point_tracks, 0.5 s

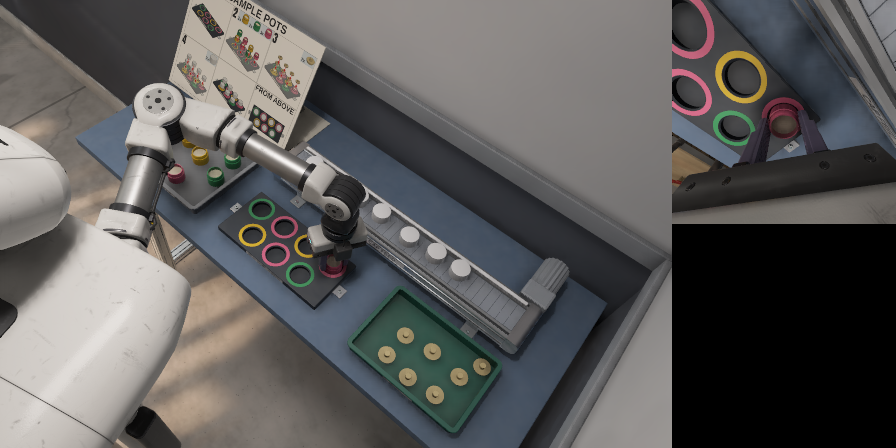R -5 80 1126, -8 57 82, 95 -22 24, 38. Base. Camera 1004, 8 -57 -82
0: (337.2, 229.1, 1.028)
1: (319.4, 263.7, 1.119)
2: (345.3, 257.3, 1.133)
base: (0.000, 0.000, 0.000)

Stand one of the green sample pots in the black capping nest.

0: (337.3, 228.3, 1.025)
1: (316.7, 263.7, 1.115)
2: (348.0, 256.0, 1.132)
